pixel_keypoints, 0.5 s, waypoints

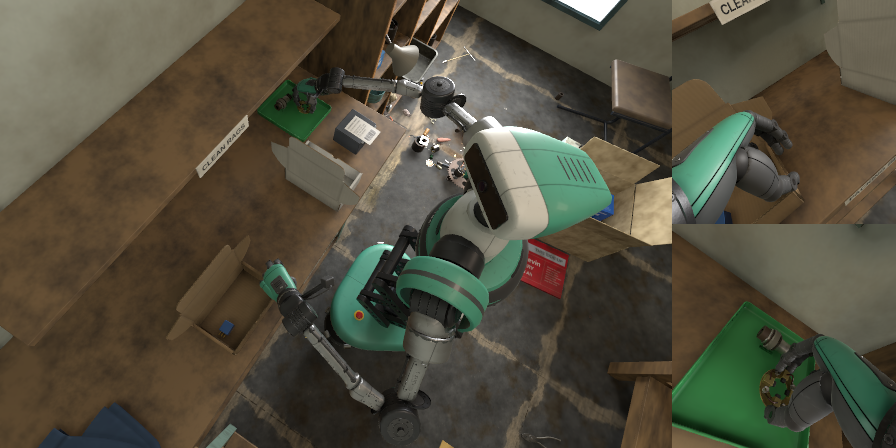R -120 -450 1364, -15 37 92, -78 -61 12, 49, tips 15 11 124, 24 71 126, 7 79 125, -10 41 57, -22 41 52. L -144 141 1013, -3 8 100, 66 75 -4, 32, tips 15 -23 124, 23 -70 126, 6 -70 125, -10 -40 66, -21 -39 59. Base. Camera 1965, 13 -37 -92

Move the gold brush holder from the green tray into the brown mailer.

R471286482473327485463315482t501518498i499489498m500493498r499500500l501499500 L443578500t500500500i500500500m500500500r500500499l500500500 B500500500
